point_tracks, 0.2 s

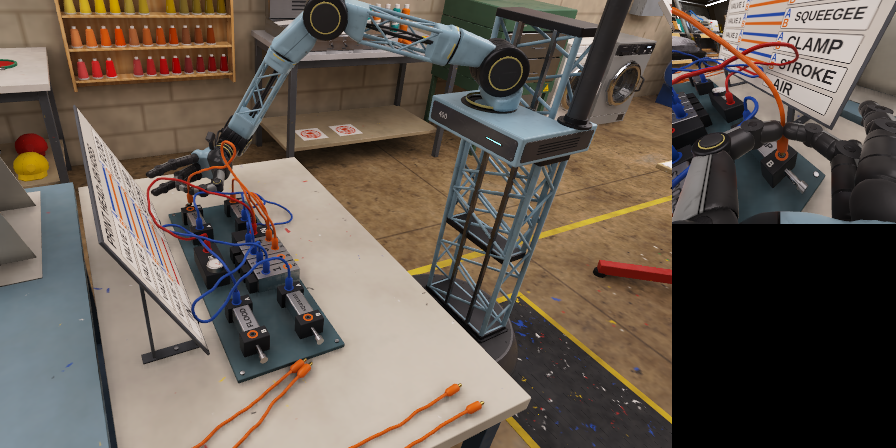R -395 -88 1260, -31 63 -72, -95 -23 20, 0, tips 0 -13 159, 30 103 172, 0 8 160, -30 104 172. Base. Camera 746, 8 -84 -54
0: (209.6, 165.8, 1.345)
1: (190.7, 190.8, 1.257)
2: (184.0, 189.2, 1.262)
3: (0.000, -0.013, 0.159)
4: (0.030, 0.103, 0.172)
5: (0.000, 0.008, 0.160)
6: (-0.030, 0.104, 0.172)
base: (0.000, 0.000, 0.000)

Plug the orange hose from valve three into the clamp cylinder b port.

0: (208.7, 167.6, 1.342)
1: (189.6, 192.8, 1.254)
2: (183.0, 191.2, 1.258)
3: (0.000, -0.008, 0.156)
4: (0.030, 0.108, 0.169)
5: (0.000, 0.003, 0.157)
6: (-0.030, 0.108, 0.169)
